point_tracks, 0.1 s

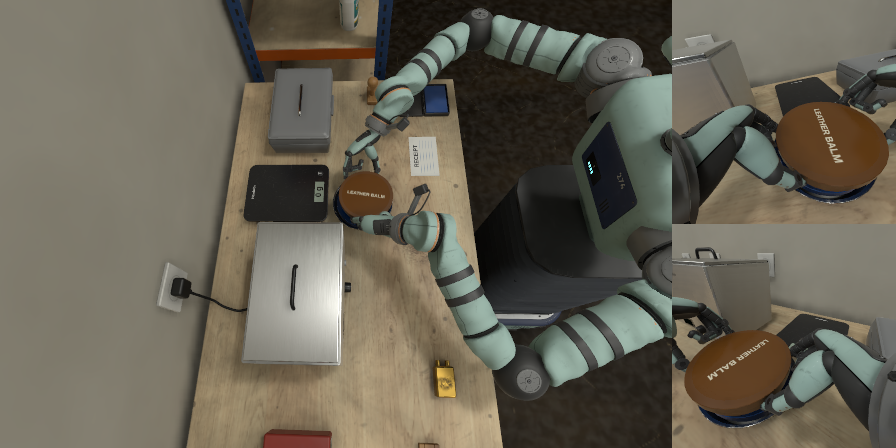R 65 -116 867, 14 91 40, -99 16 -1, 41, tips 8 3 104, 10 77 105, 6 37 61. L 79 -20 826, -4 -22 97, 99 -16 1, 40, tips 7 -4 104, 10 -75 104, 5 -37 61. Camera 832, -5 -38 -92
0: (355.5, 127.6, 0.820)
1: (373.1, 174.6, 0.868)
2: (348.9, 178.4, 0.867)
3: (0.008, 0.003, 0.104)
4: (0.010, 0.077, 0.105)
5: (0.006, 0.037, 0.061)
10: (376.2, 226.4, 0.709)
11: (380.7, 212.7, 0.826)
12: (355.8, 216.8, 0.826)
13: (0.007, -0.004, 0.104)
14: (0.010, -0.075, 0.104)
15: (0.005, -0.037, 0.061)

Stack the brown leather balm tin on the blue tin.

0: (353.2, 128.5, 0.817)
1: (367.9, 176.2, 0.865)
2: (349.5, 179.0, 0.864)
3: (0.014, 0.006, 0.105)
4: (0.012, 0.073, 0.105)
10: (373.7, 225.4, 0.710)
11: (377.5, 211.7, 0.827)
12: (354.2, 215.3, 0.826)
13: (0.013, -0.005, 0.104)
14: (0.013, -0.072, 0.105)
